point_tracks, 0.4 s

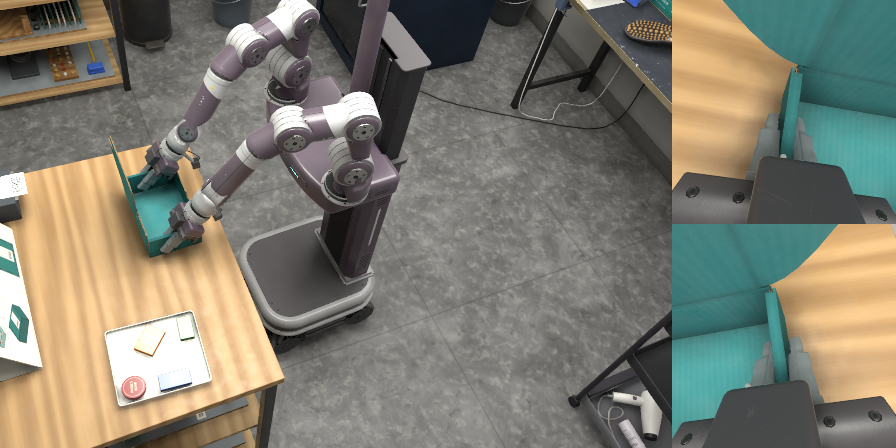R -543 -116 1928, -69 62 38, -43 -77 47, 14. L -453 56 1824, -68 62 39, -43 -77 48, 13. Base. Camera 2400, 13 -57 -81
0: (167.0, 153.5, 1.882)
1: (143.4, 186.1, 1.920)
2: (139.8, 177.2, 1.936)
10: (191.6, 215.7, 1.777)
11: (162.7, 239.1, 1.832)
12: (166.5, 248.8, 1.816)
base: (0.000, 0.000, 0.000)

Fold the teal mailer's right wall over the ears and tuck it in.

0: (167.6, 157.6, 1.898)
1: (143.9, 189.4, 1.936)
2: (140.7, 181.4, 1.950)
10: (191.9, 216.2, 1.780)
11: (162.6, 240.6, 1.831)
12: (165.3, 247.7, 1.819)
